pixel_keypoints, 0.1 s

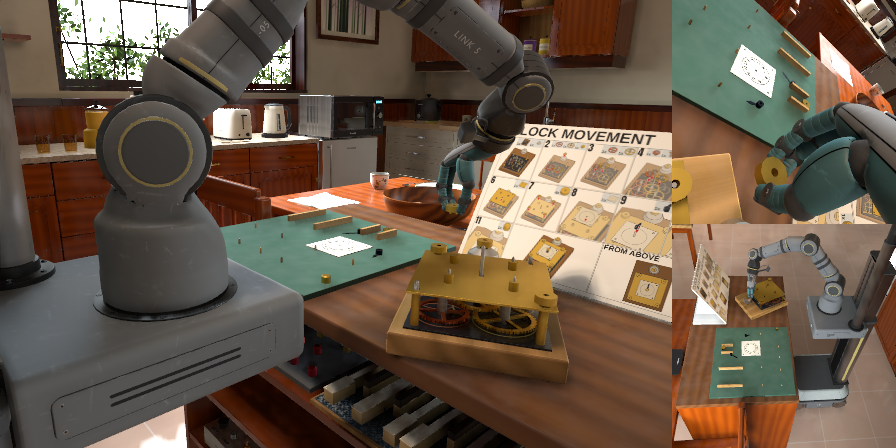R 190 -29 785, -2 96 26, -38 -25 89, 16, tips 14 25 104, 20 55 105, 6 53 105. Base. Camera 323, 1 -97 -26

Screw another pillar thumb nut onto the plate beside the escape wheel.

R677364426674489436663485420t501516495i499492498m500493497 B500500500
